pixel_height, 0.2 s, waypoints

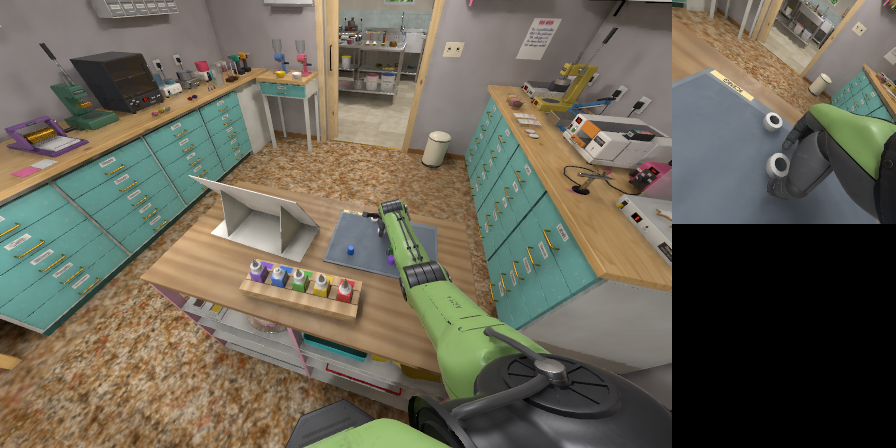R 189 677 628, 0 100 0, 25 0 97, 30, tips 15 16 124, 15 78 126, 6 44 75, -10 40 66. Base. Head -17 46. Camera 709, 0 72 70, 100 0 0

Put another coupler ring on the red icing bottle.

R381229027500499500499t500500500i500500500m500500500r500500499 B500500500
